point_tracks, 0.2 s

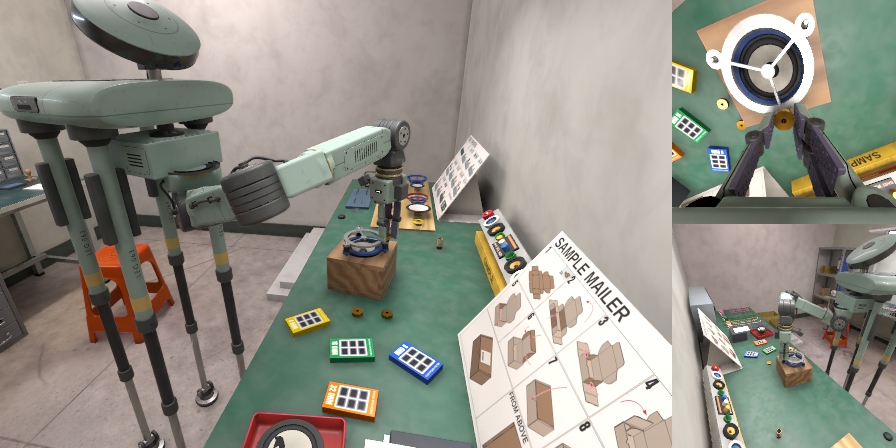R 129 22 889, 2 92 39, 65 -31 69, 24. Base. Camera 533, -2 -92 -40
0: (387.4, 186.4, 0.842)
1: (380.6, 234.4, 0.874)
2: (390.2, 228.7, 0.904)
base: (0.000, 0.000, 0.000)

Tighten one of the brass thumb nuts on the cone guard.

0: (387.1, 186.0, 0.844)
1: (378.5, 232.4, 0.885)
2: (391.8, 229.8, 0.898)
